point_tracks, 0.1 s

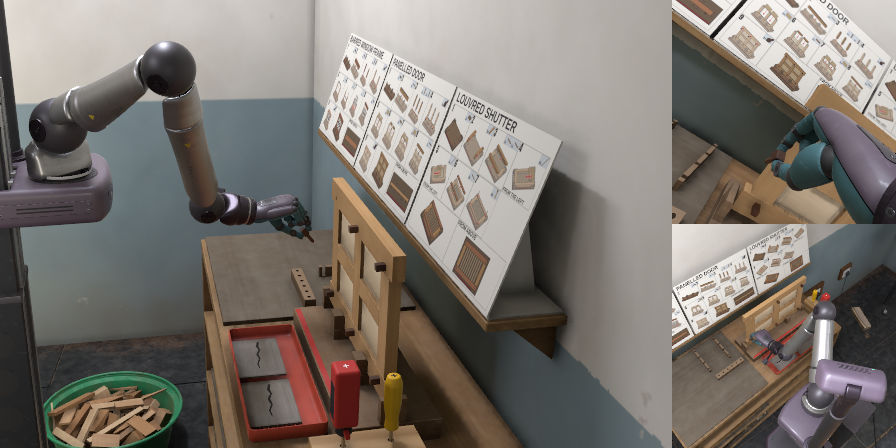R -75 15 1804, 58 65 49, 75 -66 -1, 1, tips 15 36 124, 17 59 125, 7 45 63, -10 42 56, -22 42 51. Camera 1653, 3 -94 -35
0: (269.3, 194.3, 1.746)
1: (298.6, 232.7, 1.804)
2: (305.6, 226.5, 1.804)
3: (0.015, 0.036, 0.124)
4: (0.017, 0.059, 0.125)
5: (0.007, 0.045, 0.063)
6: (-0.010, 0.042, 0.056)
7: (-0.022, 0.042, 0.051)

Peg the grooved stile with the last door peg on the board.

0: (258.8, 194.7, 1.724)
1: (298.0, 225.3, 1.781)
2: (303.3, 218.2, 1.779)
3: (0.016, 0.045, 0.121)
4: (0.018, 0.050, 0.122)
5: (0.006, 0.045, 0.063)
6: (-0.011, 0.043, 0.056)
7: (-0.021, 0.042, 0.050)
